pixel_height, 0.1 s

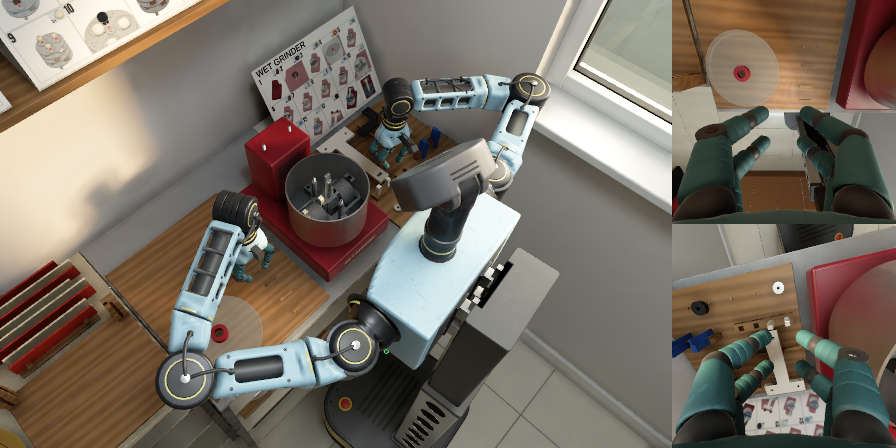R 150 1109 888, -1 100 0, -82 -1 -57, 24, tips 19 -20 131, 19 20 131, -19 20 131, -19 -19 131. L -177 1033 524, 0 100 0, 70 0 72, 31, tips 19 24 131, 19 -23 131, -19 -23 131, -19 23 131. Base. Camera 1311, 1 85 52, 100 -1 0

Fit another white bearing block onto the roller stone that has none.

R393167135501484500501t500500500i500501500m500500500r500500500 L250264279500500500499i500500500m500500500r500500500 B500500500
